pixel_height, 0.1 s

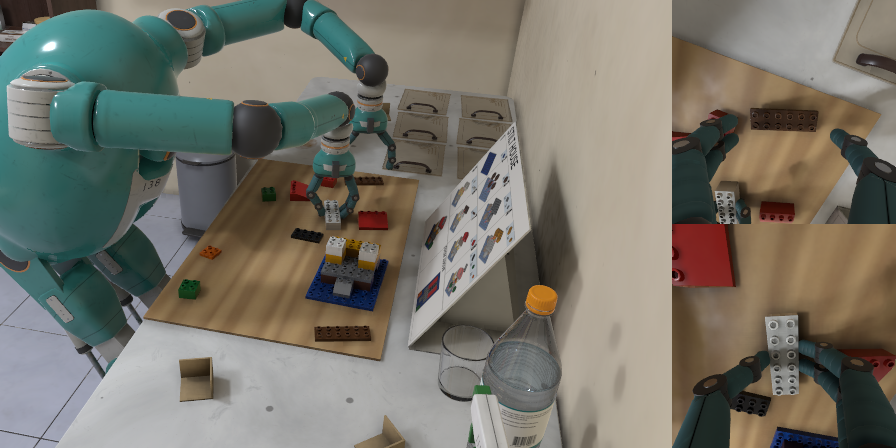R 23 709 1213, 0 100 0, 100 0 7, 28, tips 0 -23 146, 12 22 147, -12 22 147. L 100 682 1391, 0 100 1, 100 0 8, 102, tips 0 61 146, 12 -58 147, -12 -59 147. Base. Camera 739, 2 52 85, 100 -4 0

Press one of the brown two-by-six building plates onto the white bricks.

R331209027499500500484t500520491i500486494m500486494 L364163057500500500485t500494500i500511500m500511500 B500500500
